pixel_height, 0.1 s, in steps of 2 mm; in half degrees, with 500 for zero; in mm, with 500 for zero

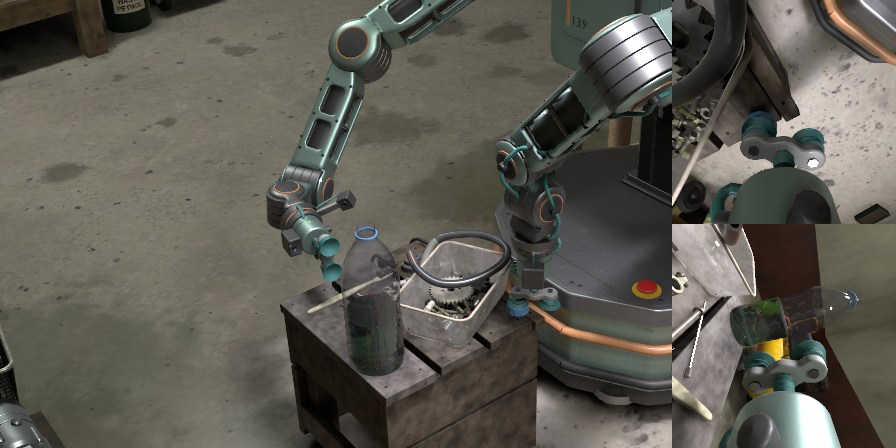R -89 956 1412, 40 0 -92, 1 -100 0, 40. L 217 1020 1347, 0 100 0, 98 0 -20, 0. Camera 1353, -5 53 85, 100 9 0

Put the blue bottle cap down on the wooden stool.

R329258199500500500500 L530310159500500498500
